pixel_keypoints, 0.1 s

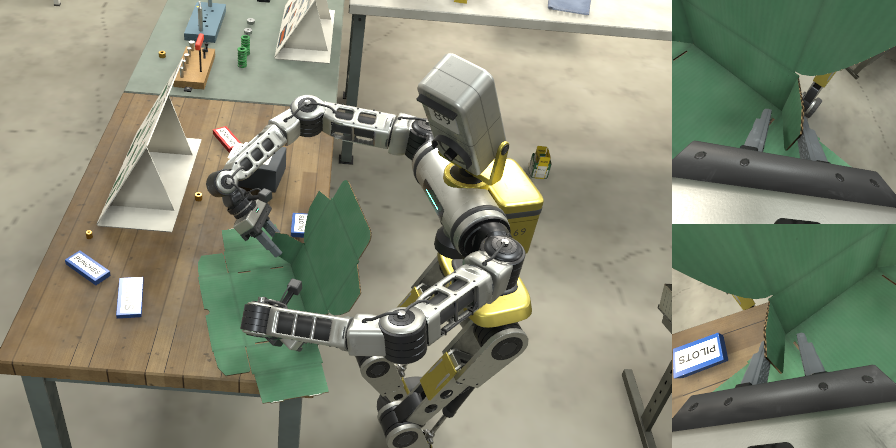R -140 54 1917, 61 72 32, -21 54 -82, 36. L -67 231 1717, 41 22 89, 68 58 -45, 36. Base. Camera 2199, 7 -76 -65

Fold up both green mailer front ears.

R398456494434502493427520493 L433644474468666476451641476 B500500500
